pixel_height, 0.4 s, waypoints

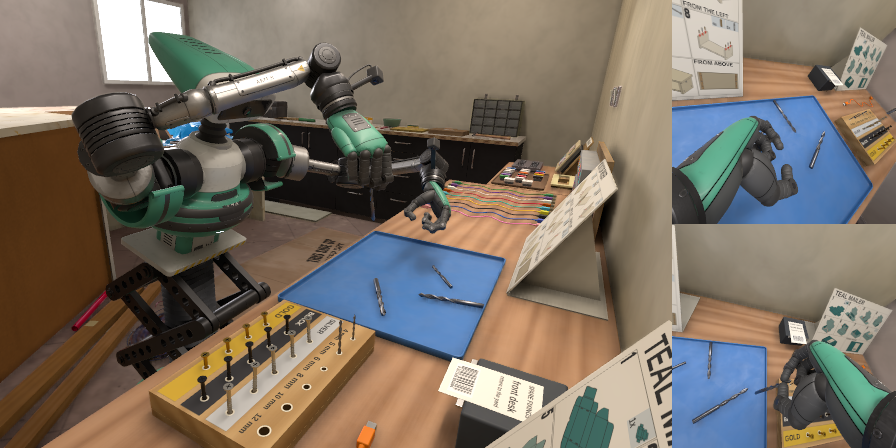R 66 169 688, 11 98 17, 56 9 -82, 0, tips 18 36 106, 20 52 108, 6 44 67, -10 41 59, -21 41 54. L 201 309 924, -70 53 -48, -68 -30 67, 13, tips 18 -27 106, 17 -67 108, 6 -43 74, -10 -40 66, -21 -39 59. Base. Camera 426, 1 32 95, 100 -4 0

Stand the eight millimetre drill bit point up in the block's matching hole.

R345237217511504501500t501503499i500497498m500500500r500500500l501500500 L423236087546484481501t500500500i500500500m500500500r500500499l500499500 B500500500
